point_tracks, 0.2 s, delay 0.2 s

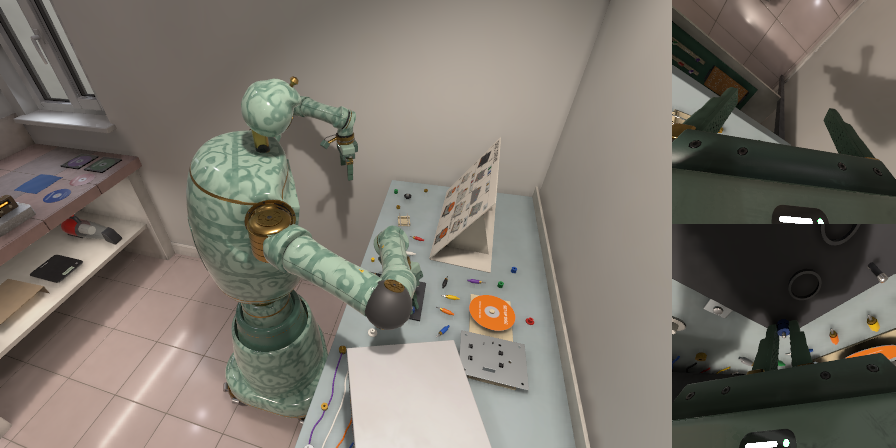R 215 235 1009, 33 89 32, 74 -45 50, 15. L 42 -216 1410, 6 77 63, -21 -61 76, 110. Base. Camera 857, -5 -77 -63
0: (399.2, 270.0, 0.971)
1: (406.7, 309.4, 1.000)
2: (414.5, 302.5, 1.018)
10: (344.2, 140.8, 1.334)
11: (341.9, 160.8, 1.459)
12: (349.6, 177.0, 1.360)
base: (0.000, 0.000, 0.000)

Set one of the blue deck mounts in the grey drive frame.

0: (399.0, 270.5, 0.972)
1: (405.3, 310.8, 0.999)
2: (415.4, 301.9, 1.021)
10: (344.3, 140.8, 1.334)
11: (341.9, 160.8, 1.459)
12: (349.7, 177.0, 1.360)
